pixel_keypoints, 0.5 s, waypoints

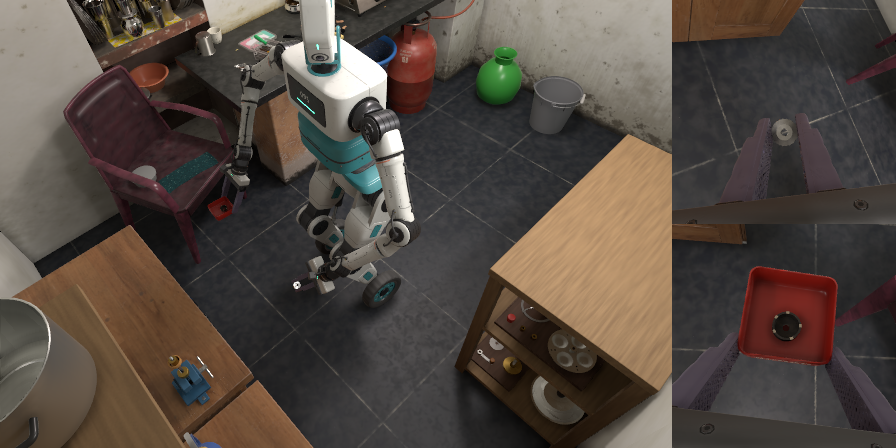R -467 -90 2031, -34 78 53, -60 -61 51, 90. L -148 234 1773, -64 34 69, -40 -91 7, 25. Base. Camera 2040, -5 -62 -79

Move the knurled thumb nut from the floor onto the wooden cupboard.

R366436410366483413355462412 L430557430414555441416564443 B500500500
